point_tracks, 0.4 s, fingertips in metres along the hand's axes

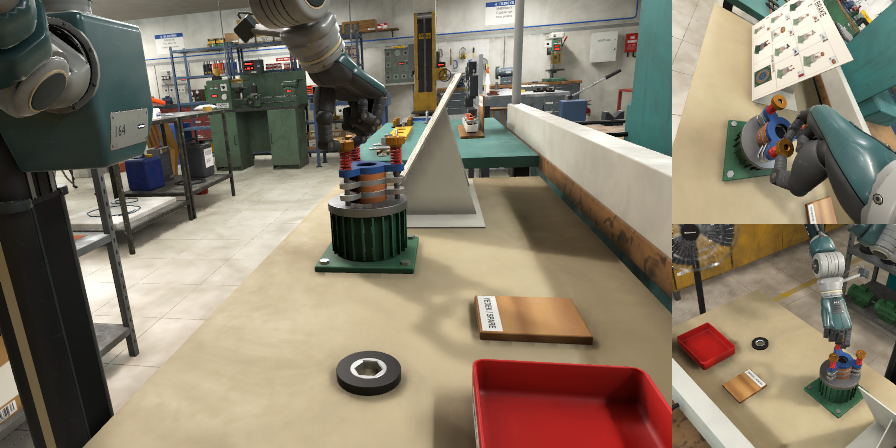R 15 -100 681, 5 96 29, 65 -25 72, 12, tips 18 28 107, 18 65 108, 7 45 63, -10 43 56, -22 42 51. Base. Camera 264, -7 -96 -28
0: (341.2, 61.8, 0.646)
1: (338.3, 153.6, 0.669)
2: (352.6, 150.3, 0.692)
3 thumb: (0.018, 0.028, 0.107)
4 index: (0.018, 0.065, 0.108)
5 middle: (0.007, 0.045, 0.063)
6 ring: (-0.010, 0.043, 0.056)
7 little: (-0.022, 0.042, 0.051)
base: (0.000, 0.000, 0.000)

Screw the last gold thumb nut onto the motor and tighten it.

0: (341.0, 62.1, 0.645)
1: (339.1, 153.2, 0.675)
2: (352.4, 151.7, 0.682)
3 thumb: (0.017, 0.032, 0.105)
4 index: (0.019, 0.059, 0.106)
